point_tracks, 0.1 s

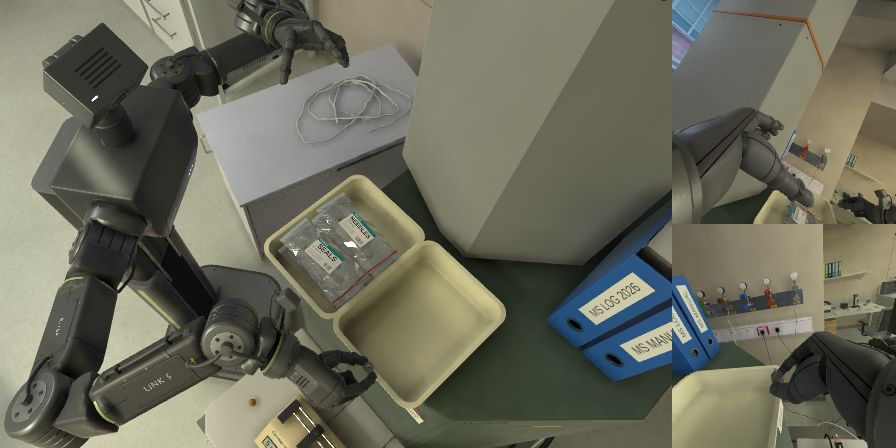R 43 208 688, 75 3 67, 43 74 -51, 5, tips 12 26 105, 13 49 106, 5 38 54, -8 36 48, -18 35 44. L -41 -251 772, 13 92 -37, -90 27 35, 81, tips 13 10 103, 18 -89 104, 3 -89 105, -11 -90 102, -24 -88 86. Camera 2224, 0 -46 -89
0: (298.0, 385.8, 0.608)
1: (361.1, 361.5, 0.694)
2: (369.3, 377.4, 0.682)
3: (0.012, 0.026, 0.105)
4: (0.013, 0.049, 0.106)
5: (0.005, 0.038, 0.054)
6: (-0.008, 0.036, 0.048)
7: (-0.018, 0.035, 0.044)
10: (301.6, 9.2, 0.816)
11: (282.6, 77.9, 0.790)
12: (338.0, 53.8, 0.755)
13: (0.013, 0.010, 0.103)
14: (0.018, -0.089, 0.104)
15: (0.003, -0.089, 0.105)
16: (-0.011, -0.090, 0.102)
17: (-0.024, -0.088, 0.086)

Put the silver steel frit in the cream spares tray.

0: (348.1, 357.2, 0.620)
1: (399.4, 336.6, 0.712)
2: (406.6, 348.5, 0.703)
3: (0.013, 0.034, 0.103)
4: (0.014, 0.041, 0.103)
10: (301.9, 9.1, 0.817)
11: (282.8, 77.7, 0.790)
12: (338.2, 53.6, 0.755)
